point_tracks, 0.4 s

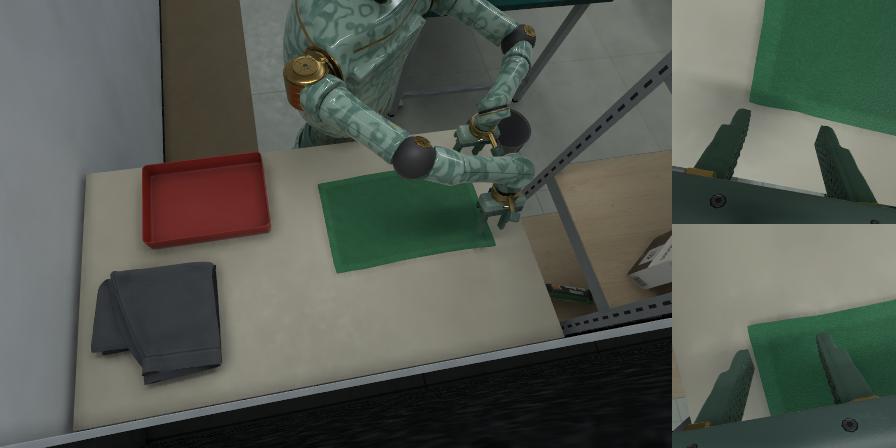R 437 7 1142, 1 66 75, -98 16 -13, 54. L 394 -217 1235, -5 37 93, -98 15 -11, 56. Base. Camera 1136, 6 -37 -93
0: (502.5, 195.3, 1.051)
1: (501.8, 223.3, 1.146)
2: (477.4, 227.5, 1.137)
10: (478.9, 128.7, 1.123)
11: (452.2, 153.4, 1.231)
12: (475.7, 150.2, 1.239)
base: (0.000, 0.000, 0.000)

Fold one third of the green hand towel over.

0: (501.2, 199.5, 1.068)
1: (500.6, 226.7, 1.163)
2: (476.6, 230.9, 1.153)
10: (476.9, 132.7, 1.140)
11: (450.8, 156.7, 1.247)
12: (473.9, 153.5, 1.256)
